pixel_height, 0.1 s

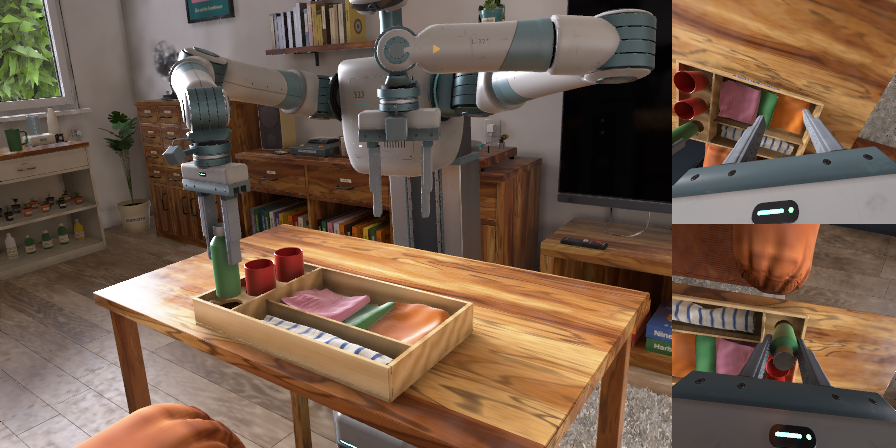R -222 325 959, 0 100 -1, -77 1 64, 45. L 96 251 926, -1 100 0, 97 1 -25, 70. Base. Camera 460, -2 28 96, 100 6 0

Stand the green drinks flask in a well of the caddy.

R225258127500500500496 L415207211500492500500 B500500500
